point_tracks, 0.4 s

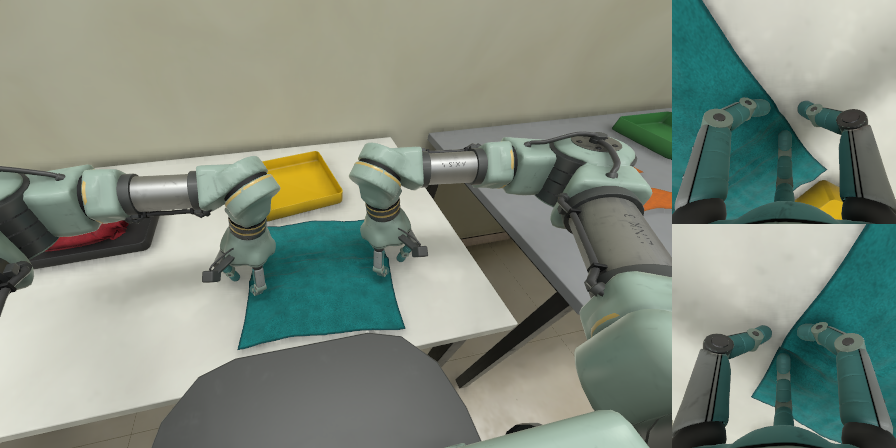R 115 76 593, 20 67 72, -98 19 10, 36, tips 0 -25 147, 24 13 146, -23 12 146. L -180 109 561, -21 69 70, -98 -9 -20, 39, tips 0 27 147, 24 -13 146, -25 -13 146. Base. Head -11 46. Camera 499, 0 -69 -72
0: (383.6, 220.8, 0.507)
1: (400.4, 255.5, 0.590)
2: (375.0, 259.9, 0.596)
3: (0.000, -0.025, 0.147)
4: (0.024, 0.013, 0.146)
5: (-0.023, 0.012, 0.146)
10: (247.5, 237.9, 0.477)
11: (233.6, 274.6, 0.555)
12: (263.0, 276.1, 0.567)
13: (0.000, 0.027, 0.147)
14: (0.024, -0.013, 0.146)
15: (-0.025, -0.013, 0.146)
base: (0.000, 0.000, 0.000)
head: (-0.190, 0.804)

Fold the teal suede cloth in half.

0: (381.8, 222.2, 0.508)
1: (395.8, 257.1, 0.592)
2: (376.8, 260.4, 0.596)
3: (0.000, -0.015, 0.147)
4: (0.017, 0.010, 0.147)
5: (-0.017, 0.010, 0.147)
10: (249.7, 238.8, 0.479)
11: (238.8, 275.4, 0.558)
12: (261.5, 276.6, 0.567)
13: (0.000, 0.018, 0.147)
14: (0.019, -0.011, 0.146)
15: (-0.019, -0.011, 0.146)
